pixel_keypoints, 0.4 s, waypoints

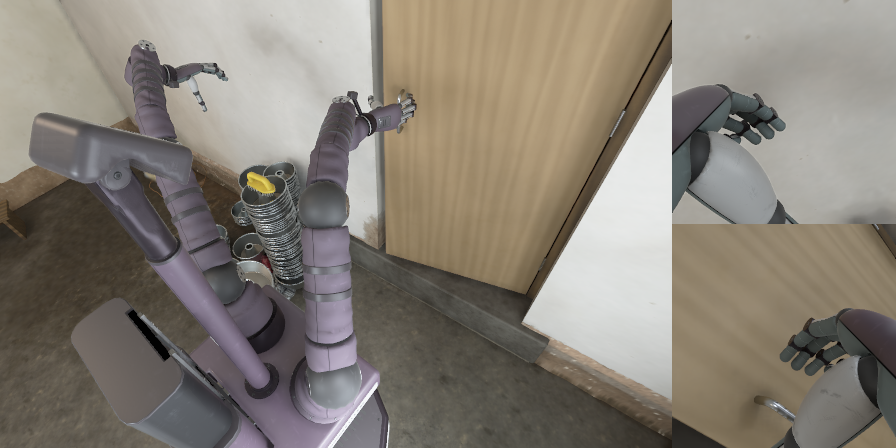R 165 -390 1098, 17 -65 74, 98 4 -19, 98, tips 15 -15 140, 21 99 140, 4 98 141, -12 99 136, -28 102 121. L -434 -465 1262, 43 36 83, -48 87 -13, 114, tips 15 24 137, 21 -109 141, 4 -109 140, -13 -110 136, -28 -111 118. Camera 1710, -11 -67 -73

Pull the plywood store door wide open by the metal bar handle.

R550372559536347553569346556t500500500i500500500m500500500r500500500l500500500 L362304551
